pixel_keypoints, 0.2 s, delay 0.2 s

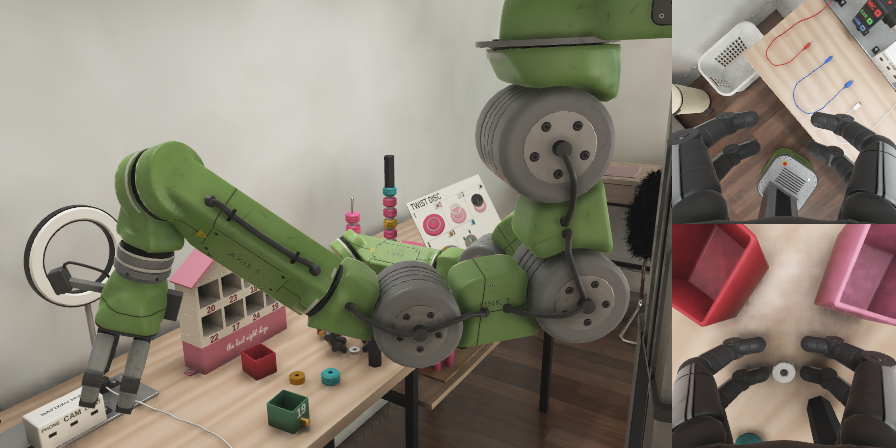R 43 290 1361, 4 92 39, 100 -4 -1, 34, tips 18 -25 131, 18 25 130, -18 25 130, -18 -24 130. L -256 191 668, -30 93 22, -18 -28 94, 52, tips 18 34 133, 18 -33 133, -18 -34 133, -18 34 133. Base. Camera 674, -4 -96 -29

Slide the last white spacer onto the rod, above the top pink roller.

R516618500507685500527684500t500505500i500495501m500497501r500504501 L300606500283722503270776497t500500500i500500500m500500500r500501500 B500500500
